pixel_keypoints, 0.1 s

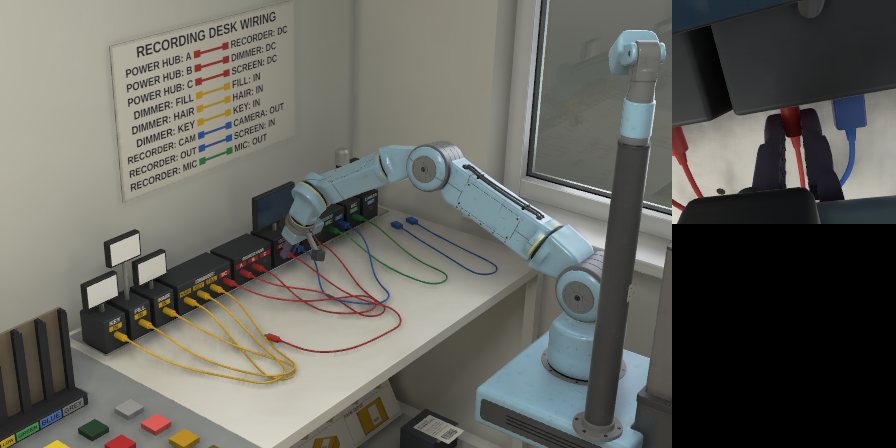R -118 67 2524, -35 69 63, 63 -32 71, 12. Base. Camera 1155, 1 -91 -41

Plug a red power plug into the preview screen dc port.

R466489500442546498456535502 B500500500
